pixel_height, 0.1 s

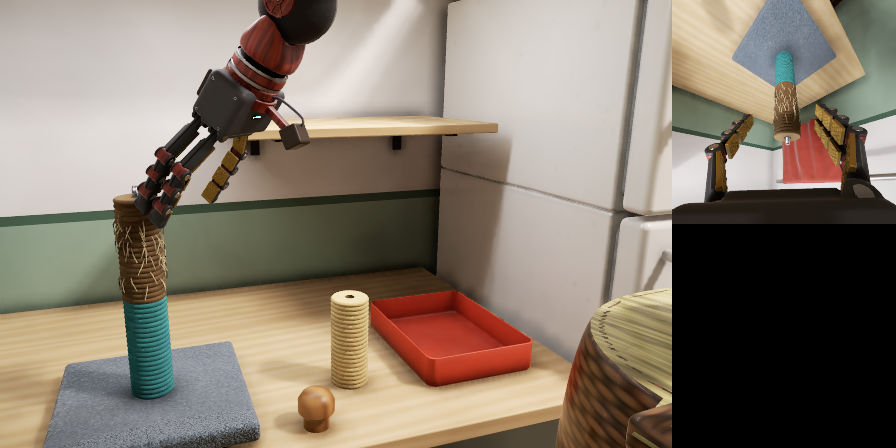R -190 136 686, -54 80 26, -42 0 -91, 99. Camera 445, 0 24 97, 100 0 0

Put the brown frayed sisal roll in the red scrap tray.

R175190321502499505500
